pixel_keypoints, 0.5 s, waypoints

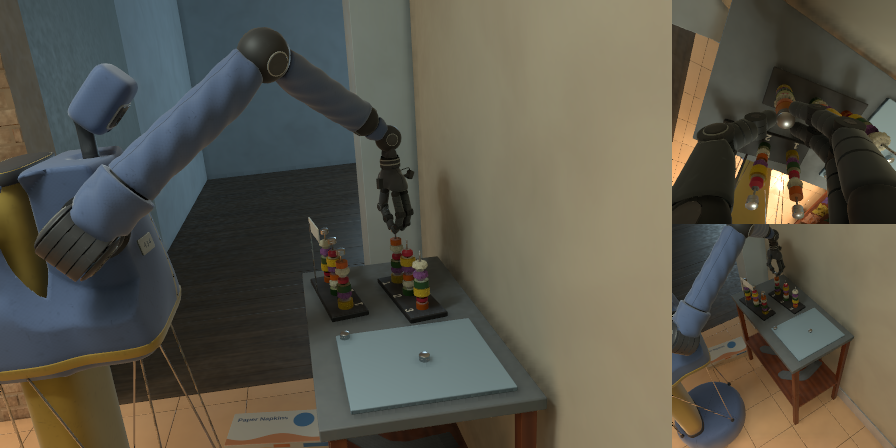R 179 1 1684, 10 95 30, 51 21 -84, 16, tips 0 -21 176, 15 16 177, -15 19 178. Base. Camera 736, -9 -95 -31

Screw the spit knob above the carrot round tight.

R554443500559498496556502504t500510496i500491497m500490497 B500500500
